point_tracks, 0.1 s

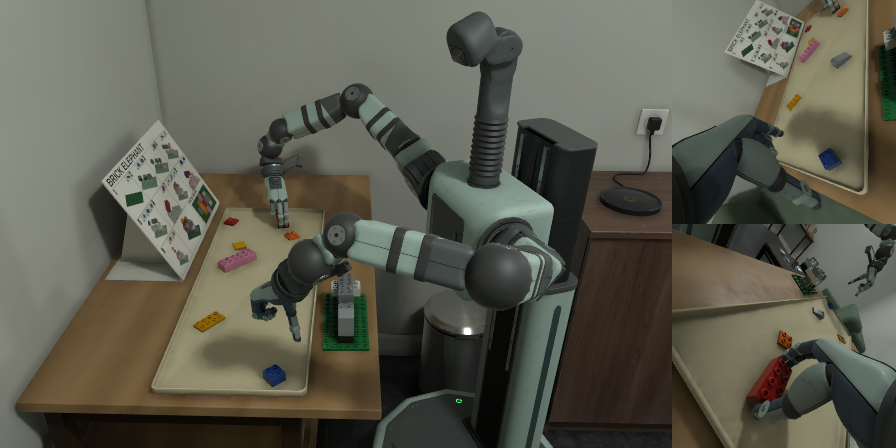R -153 -19 1676, 1 88 48, 20 47 -86, 61, tips 13 0 104, 20 74 105, 5 74 105, -8 34 55. L -106 178 1053, 0 88 48, 77 31 -56, 59, tips 12 11 103, 13 -86 105, 5 -37 63, -8 -34 56. Base. Camera 1586, 0 -88 -48
0: (278.6, 177.5, 1.618)
1: (279.1, 209.9, 1.711)
2: (282.6, 223.2, 1.641)
3: (0.013, 0.000, 0.104)
4: (0.020, 0.074, 0.105)
5: (0.005, 0.074, 0.105)
6: (-0.008, 0.034, 0.055)
10: (272.0, 266.3, 0.996)
11: (291.5, 332.8, 1.031)
12: (259.6, 314.8, 1.075)
13: (0.012, 0.011, 0.103)
14: (0.013, -0.086, 0.105)
15: (0.005, -0.037, 0.063)
16: (-0.008, -0.034, 0.056)
base: (0.000, 0.000, 0.000)

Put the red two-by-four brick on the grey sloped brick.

0: (278.6, 176.6, 1.614)
1: (279.7, 210.6, 1.699)
2: (282.1, 221.0, 1.644)
3: (0.014, 0.029, 0.102)
4: (0.019, 0.063, 0.105)
5: (0.005, 0.063, 0.103)
6: (-0.008, 0.034, 0.053)
10: (272.0, 266.4, 0.996)
11: (291.6, 332.9, 1.031)
12: (259.6, 314.8, 1.075)
14: (0.013, -0.088, 0.104)
16: (-0.009, -0.034, 0.055)
